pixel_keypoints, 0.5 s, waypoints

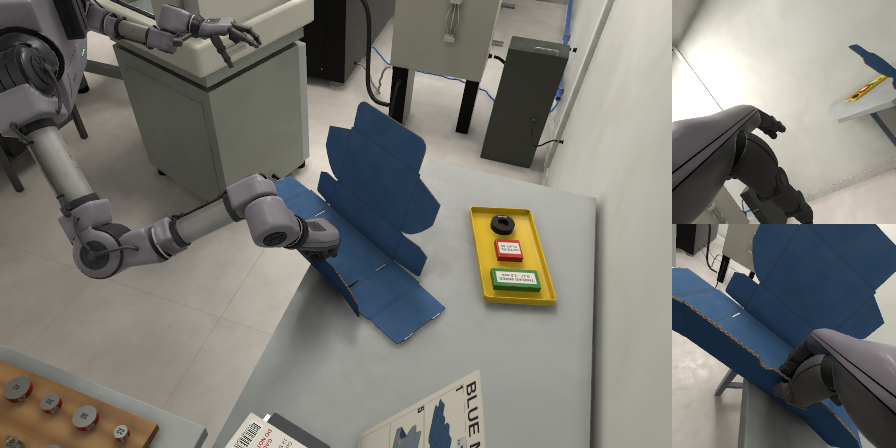R -41 70 1103, 4 68 74, 75 -50 42, 0, tips 15 40 124, 21 53 125, 5 52 125, -12 43 56, -28 40 51. L -276 -505 1521, 63 61 48, -76 36 54, 96, tips 15 12 123, 26 -106 124, 5 -107 126, -11 -40 66, -27 -38 60. Base. Camera 1695, 1 -70 -71

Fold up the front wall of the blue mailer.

R461479514462539514470534511t504528486i499488494m500484491r500500500l500500500 L377197500394261500420229500t501500500i500500501m500500500r500501500l500500500 B500500500
